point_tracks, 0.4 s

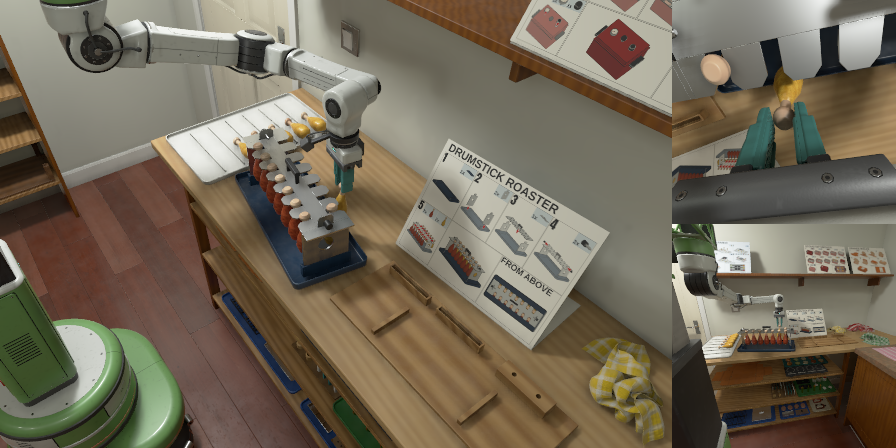R 19 -99 1323, 1 73 68, -43 -61 66, 23. Base. Camera 1905, 0 -73 -68
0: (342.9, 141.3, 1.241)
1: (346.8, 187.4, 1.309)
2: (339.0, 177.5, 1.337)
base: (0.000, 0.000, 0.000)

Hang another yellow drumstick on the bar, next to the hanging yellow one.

0: (324.0, 144.6, 1.232)
1: (329.4, 191.4, 1.296)
2: (322.9, 183.3, 1.322)
base: (0.000, 0.000, 0.001)
